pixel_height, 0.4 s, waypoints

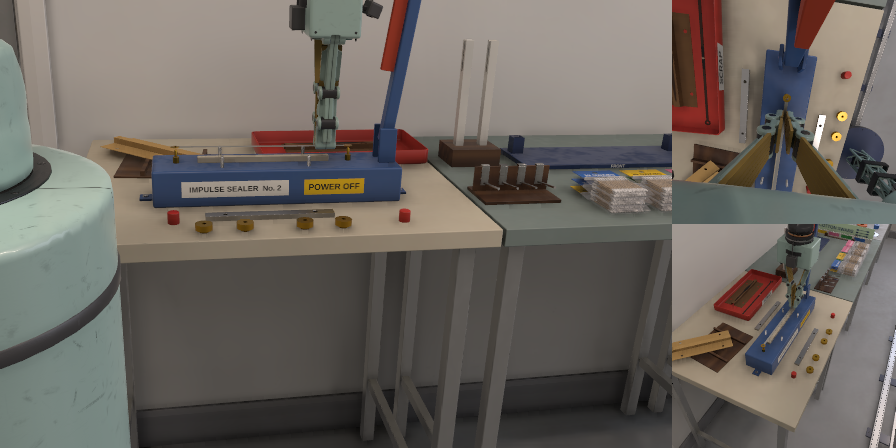R -6 304 1204, 0 100 0, 20 0 -98, 4. Base. Camera 408, 2 36 93, 100 -4 0

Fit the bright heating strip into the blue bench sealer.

R323142091500500500496 B500500500
